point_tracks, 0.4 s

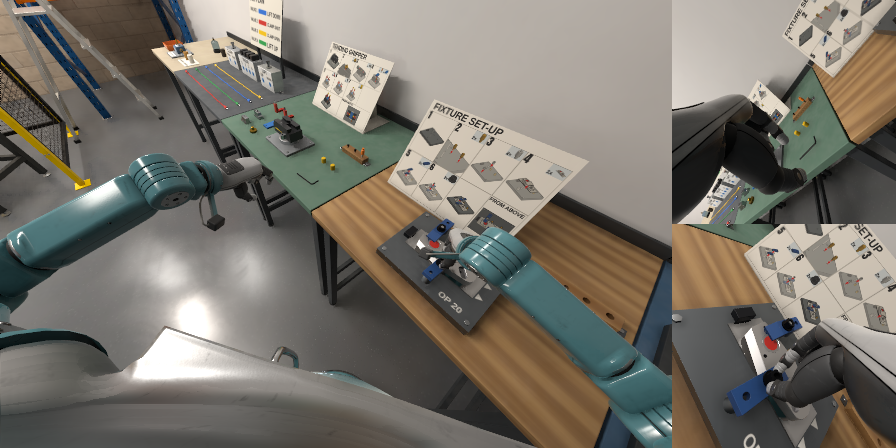R 267 91 551, 0 62 79, 44 -71 56, 3, tips 15 34 124, 18 60 125, 7 45 63. L -188 -88 561, 4 24 97, -65 75 -16, 24, tips 15 -20 124, 15 -74 125, 6 -44 74. Base. Camera 574, 0 -62 -78
0: (465.8, 231.0, 0.457)
1: (442.5, 263.6, 0.545)
2: (444.1, 256.1, 0.558)
3: (0.015, 0.034, 0.124)
4: (0.018, 0.060, 0.125)
5: (0.007, 0.045, 0.063)
10: (237.6, 163.9, 0.444)
11: (253.6, 194.2, 0.557)
12: (265.8, 181.6, 0.564)
13: (0.015, -0.020, 0.124)
14: (0.015, -0.074, 0.125)
15: (0.006, -0.044, 0.074)
base: (0.000, 0.000, 0.000)

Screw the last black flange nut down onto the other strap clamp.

0: (465.6, 231.3, 0.458)
1: (442.2, 263.5, 0.546)
2: (444.3, 257.3, 0.557)
3: (0.019, 0.058, 0.115)
4: (0.020, 0.037, 0.115)
10: (237.9, 163.8, 0.445)
11: (253.8, 194.1, 0.557)
12: (266.0, 181.5, 0.564)
14: (0.015, -0.073, 0.125)
15: (0.006, -0.044, 0.073)
